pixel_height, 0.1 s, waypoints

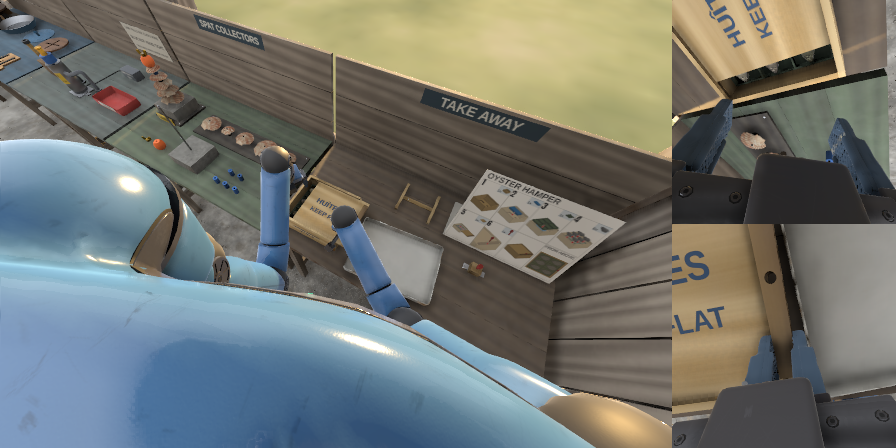R 49 781 360, 12 97 21, 87 0 -48, 18. L -158 651 477, -2 95 30, -89 13 -44, 94. Base. Camera 878, 0 89 46, 100 0 0

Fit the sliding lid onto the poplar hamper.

R338229098500500500482 L291188228 B500500500
